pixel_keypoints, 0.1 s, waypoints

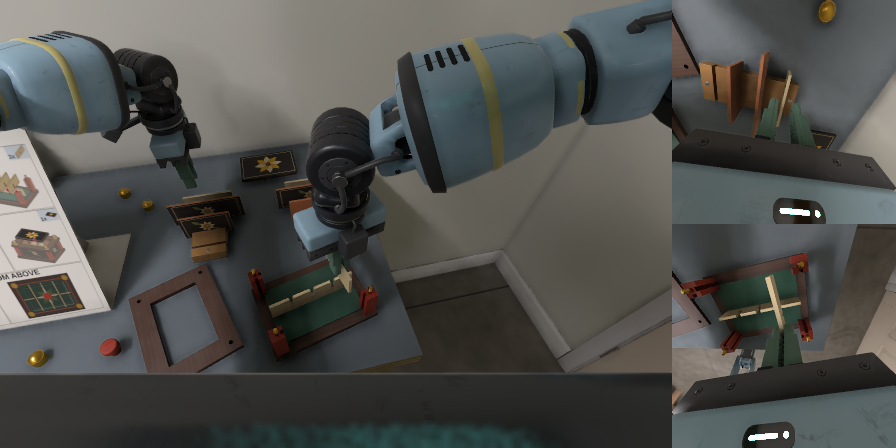R 5 61 498, 0 65 76, 89 -35 30, 4. L -295 -93 662, 0 65 76, -22 -74 63, 18. Base. Head 0 50. Camera 540, 0 -64 -76

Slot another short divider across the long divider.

R503500527497577525508570521 L331352499 B500499500 E501500
